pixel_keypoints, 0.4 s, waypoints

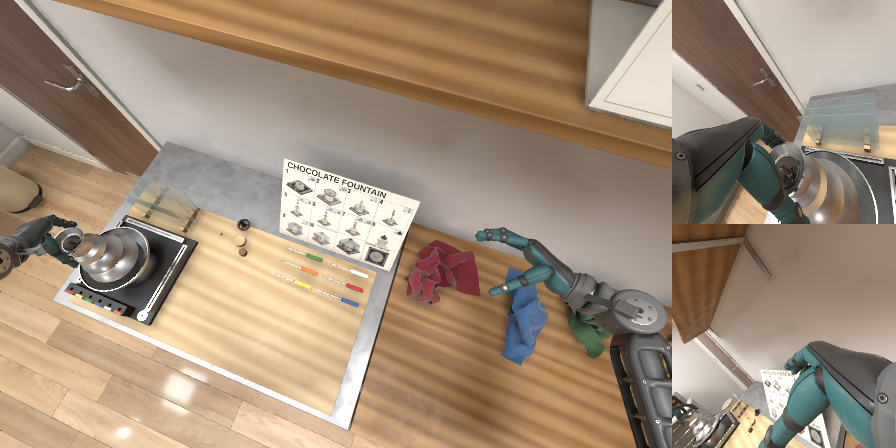R 308 77 573, -94 14 31, -2 -93 36, 96, tips 15 -12 123, 21 106 124, 4 106 125, -13 107 122. L -681 51 730, 0 38 93, 42 84 -34, 96, tips 15 11 123, 24 -104 125, 6 -106 125, -10 -40 64. Base. Head 0 68. Camera 985, 0 -37 -93

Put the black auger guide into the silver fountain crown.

R721547500t500500500 L188501495t500501500i500499500m500499500r500500502 B500500500 E499500
